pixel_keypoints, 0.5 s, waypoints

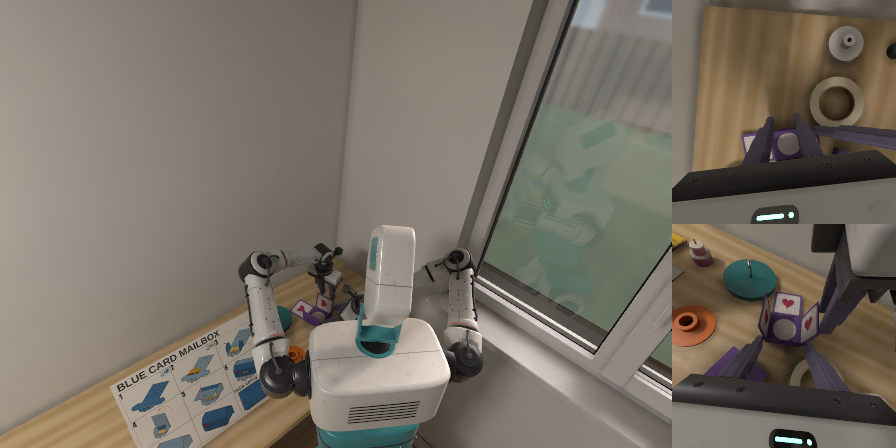R -16 350 1512, -56 37 74, 53 -53 66, 77. L -33 280 1576, 6 68 73, 84 36 -40, 36. Base. Camera 1218, 7 -82 -57

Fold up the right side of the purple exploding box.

R515622509490644506501624504 L478604487488634487476624487 B500500500
